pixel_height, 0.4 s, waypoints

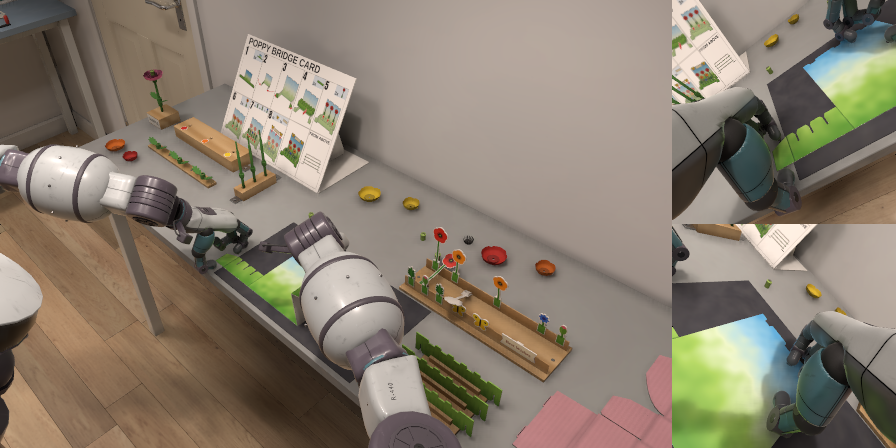R -53 920 914, 0 100 1, 30 -1 95, 27, tips 24 26 134, 25 91 135, 9 54 93. L -291 921 994, 0 100 0, -71 0 -70, 29, tips 24 -24 133, 24 -93 135, 8 -54 93. Base. Camera 922, -3 64 77, 100 4 0

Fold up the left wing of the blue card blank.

R329283000500500500480t501516495i503484495m500499496 L224261000500500500501t500500500i500500500m501500500 B500500500
